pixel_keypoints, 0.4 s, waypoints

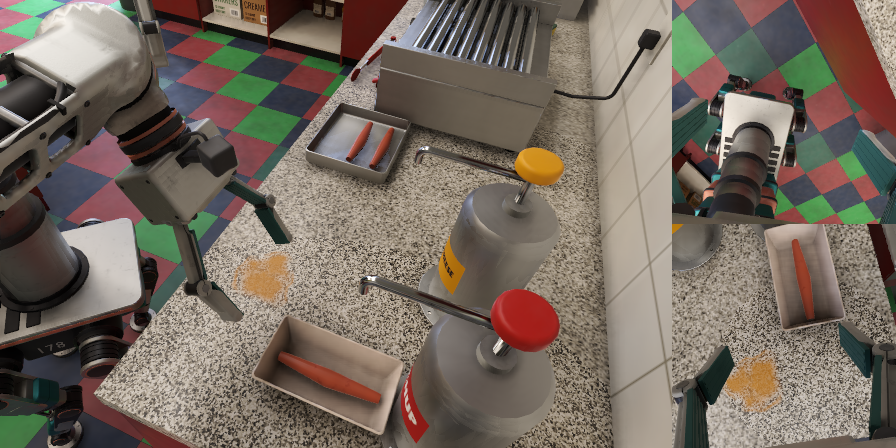R -95 57 499, 41 74 53, -38 67 -64, 112. L -301 -296 681, -6 67 74, 39 70 -60, 144. Camera 540, 6 -67 -74

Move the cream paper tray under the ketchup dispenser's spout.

R337373505424449505365557505 L297124500
